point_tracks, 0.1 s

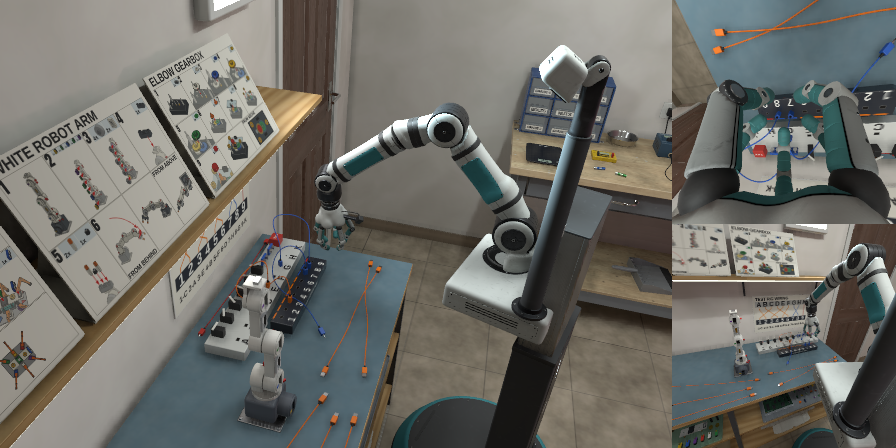R -6 56 1924, 8 77 63, -98 17 -9, 48, tips 0 -32 147, 30 -10 147, 19 26 147, -19 26 147, -30 -10 147. Base. Camera 1289, 5 -85 -53
0: (330.3, 211.5, 1.848)
1: (343.3, 238.3, 1.927)
2: (323.2, 241.8, 1.921)
3: (0.000, -0.032, 0.147)
4: (0.030, -0.010, 0.147)
5: (0.019, 0.026, 0.147)
6: (-0.019, 0.026, 0.147)
7: (-0.030, -0.010, 0.147)
base: (0.000, 0.000, 0.000)

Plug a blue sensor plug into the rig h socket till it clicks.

0: (327.1, 220.7, 1.835)
1: (342.4, 249.2, 1.902)
2: (322.4, 251.9, 1.905)
3: (0.000, -0.031, 0.147)
5: (0.018, 0.025, 0.147)
6: (-0.018, 0.025, 0.147)
